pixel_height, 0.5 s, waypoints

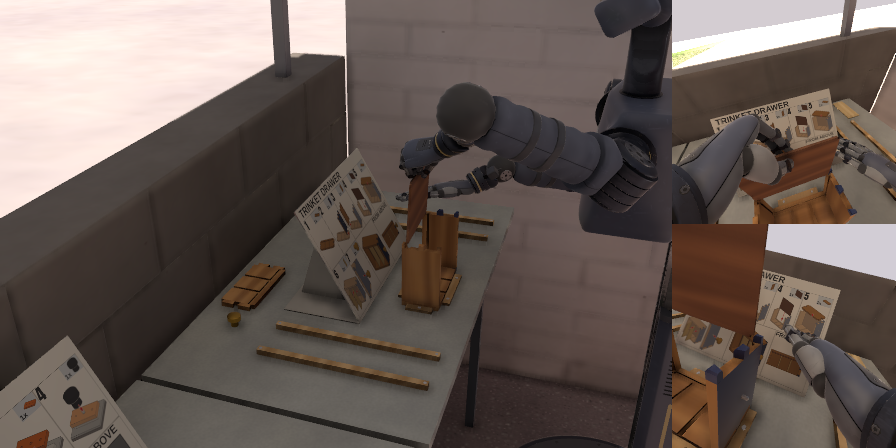R 230 835 1681, -43 84 -33, -89 -34 29, 28, tips 55 104 74, 26 141 100, 4 154 102, -18 144 97, -40 122 85. L 176 638 1536, 6 87 49, 94 11 -31, 1, tips 14 -37 124, 22 -53 125, 5 -53 125, -10 -43 56, -21 -38 53. Base. Camera 946, -1 45 89, 100 3 0

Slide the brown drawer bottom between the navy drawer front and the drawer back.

R432219111500500500501t501500500i500503496r500500500l500500500 L418172307504501495499t501483493i498511495m500509495r500500500l500499500
